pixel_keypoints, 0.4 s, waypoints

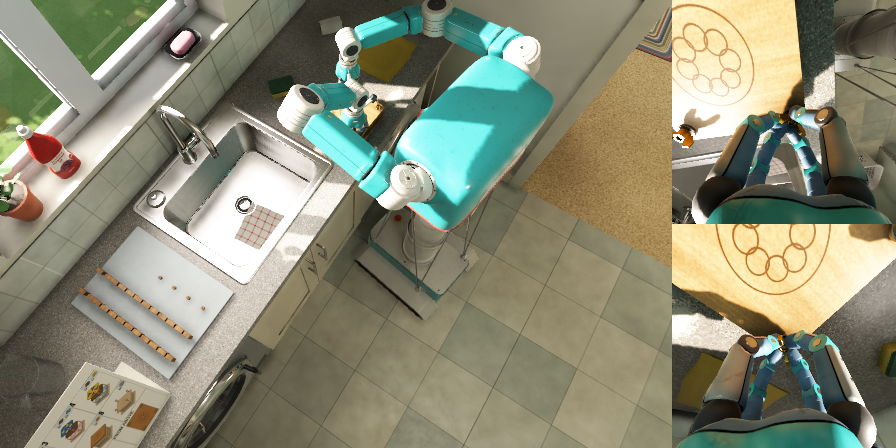R 43 -496 1635, 2 37 93, -75 -61 26, 8, tips 0 -10 123, 10 0 122, 0 11 123, -10 0 123. L 61 -321 1569, 3 33 94, 100 3 -4, 7, tips 0 17 124, 4 0 121, 0 -3 120, -12 0 121. Base. Camera 1438, -3 -35 -93

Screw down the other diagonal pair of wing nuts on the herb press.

R511259500512295501509291499t499523484i474498481m498471478r529498479 L518331500519361499515360500t500475485i475500479m500524480r522501485 B500500501
